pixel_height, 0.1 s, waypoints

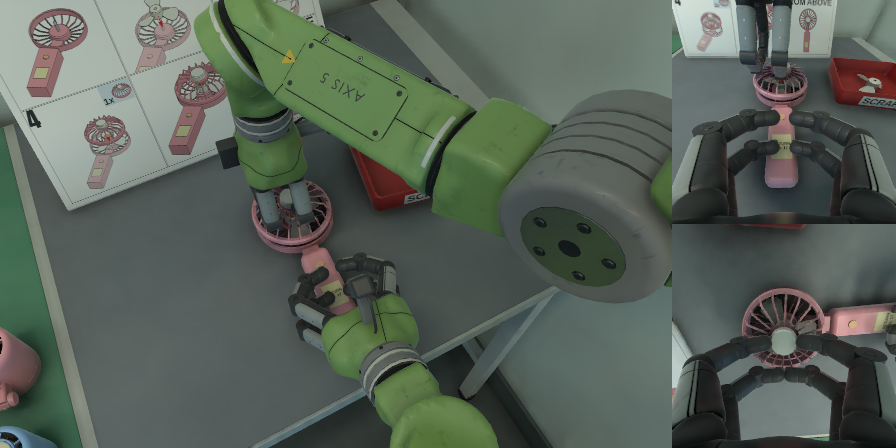R -77 555 379, 0 100 0, 35 0 -93, 22, tips 18 -19 130, 18 19 130, -18 7 125, -18 -7 125. L -10 560 280, -35 44 83, 92 -1 40, 8, tips 18 12 131, 18 -12 131, -18 -12 130, -18 14 131. Base. Camera 604, -1 85 53, 100 1 0

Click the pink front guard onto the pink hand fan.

R278201053500499500486t500510495i500487494m500500499r500501499 L329283033499501501499t500500500i500500500m500503500r500501503 B500500500
